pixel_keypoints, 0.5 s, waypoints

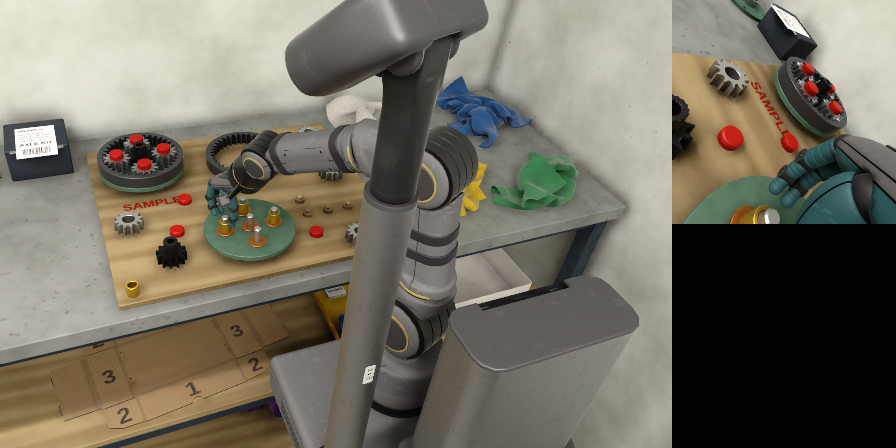R -208 -16 1160, -9 77 64, -66 -53 54, 32, tips 13 17 105, 20 62 105, 5 61 106. Base. Camera 814, 10 -77 -63

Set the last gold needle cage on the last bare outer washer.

R302454386323549398296530390t500498500i500502500m500502500 B500500500
